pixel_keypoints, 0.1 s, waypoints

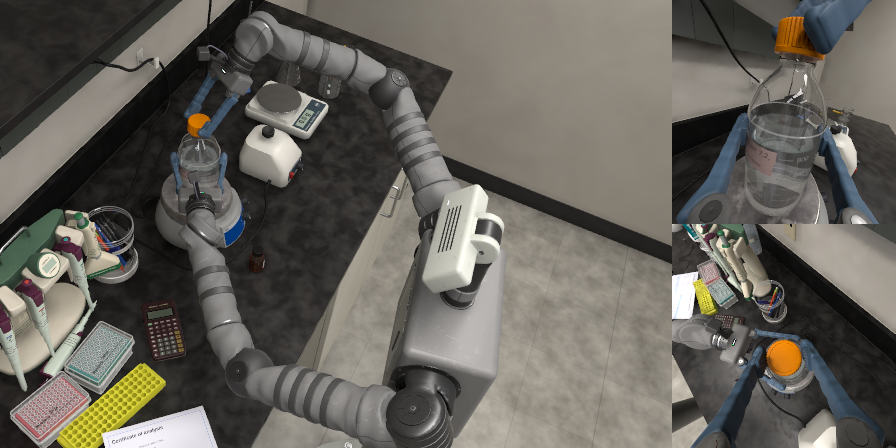R -318 -237 1662, -59 73 35, -56 -68 47, 52. L -336 -157 1755, -15 -73 67, 98 -1 21, 104. Camera 1478, 15 -65 -75

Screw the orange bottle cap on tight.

R394307482360358499366336501 L364455500384404499341403501
